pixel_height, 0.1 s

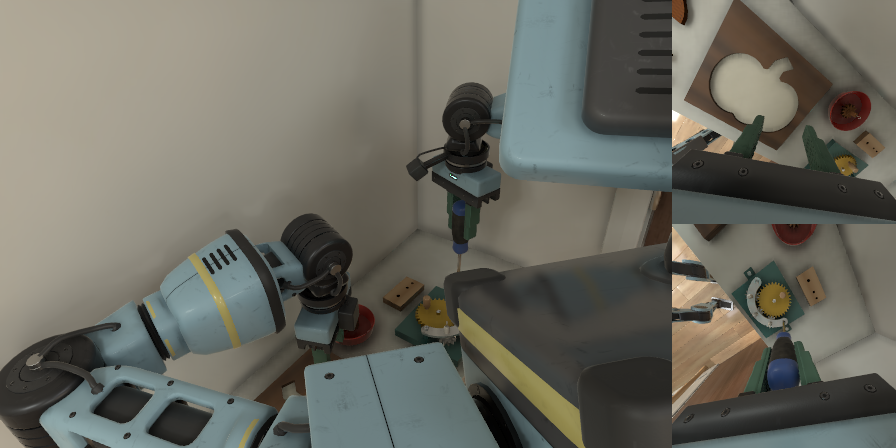R 170 504 711, 0 100 1, -49 -1 87, 29. L -63 578 517, -1 100 9, 28 -9 96, 54. Base. Camera 695, -5 56 83, 100 9 0

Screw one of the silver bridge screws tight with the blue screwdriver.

R461227189500558500471 L330350118 B500500500
